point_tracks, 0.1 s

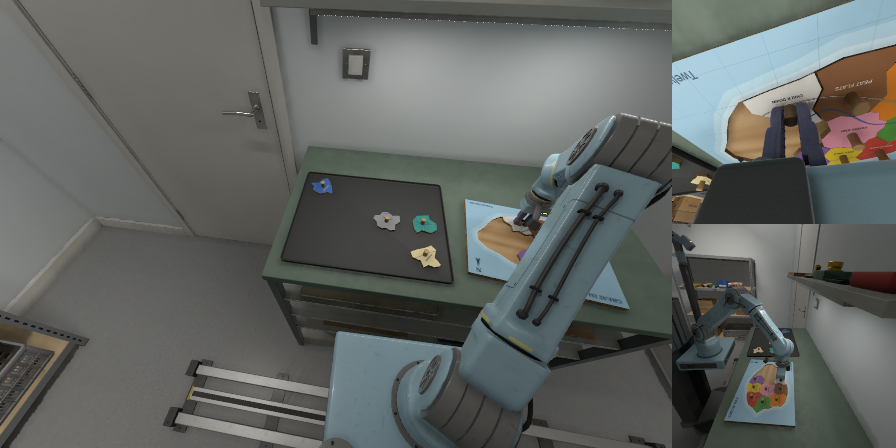R 561 -9 772, 1 62 79, 95 24 -20, 13. Base. Camera 637, 0 -61 -79
0: (543.9, 192.1, 0.677)
1: (512.7, 218.7, 0.775)
2: (524.6, 221.3, 0.768)
base: (0.000, 0.000, 0.000)

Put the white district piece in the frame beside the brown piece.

0: (543.9, 191.9, 0.677)
1: (515.1, 219.2, 0.773)
2: (522.2, 220.8, 0.769)
